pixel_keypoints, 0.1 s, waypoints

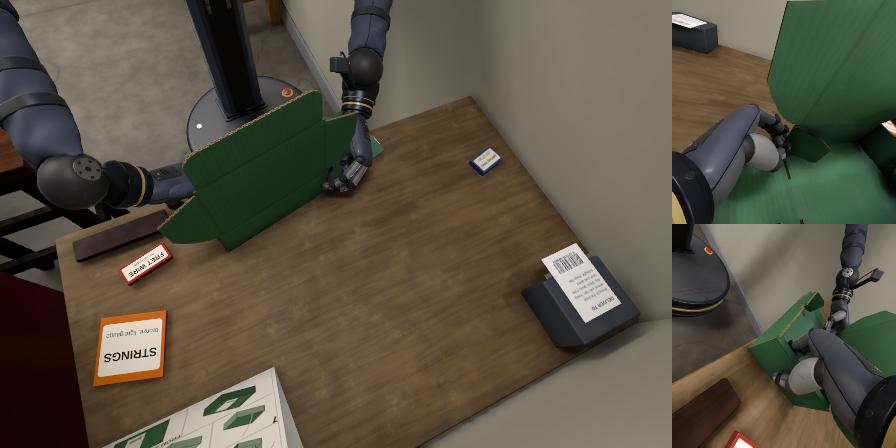R -247 -31 649, 13 53 84, 65 -69 33, 5, tips 16 34 125, 23 56 124, 6 52 124, -10 43 54, -22 42 51. L -20 -86 687, -67 68 30, -61 -73 29, 0, tips 15 -45 119, 23 -59 124, 5 -59 123, -10 -41 58, -21 -41 53. Base. Camera 631, 5 -39 -92

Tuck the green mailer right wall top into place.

R334413516364481517372471514t501519494i499494498m500495498r499499503l501499502 L528367498481429501488442499t500506502i500502500m501500501r500500500l500500499 B500500499
